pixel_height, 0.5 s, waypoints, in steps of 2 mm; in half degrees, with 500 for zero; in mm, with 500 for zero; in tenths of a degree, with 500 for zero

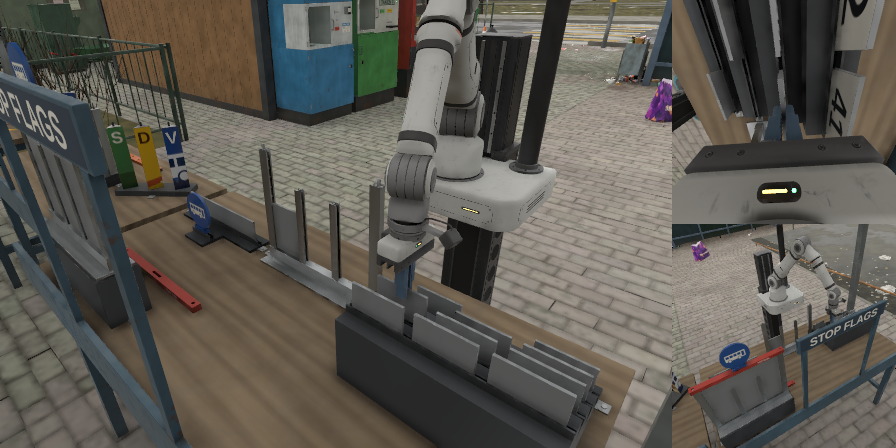R 113 491 643, 0 100 -1, -68 -1 -73, 5. Base. Camera 1415, -1 48 88, 100 3 0

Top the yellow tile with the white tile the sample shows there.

R393236512479500510495 B500500500
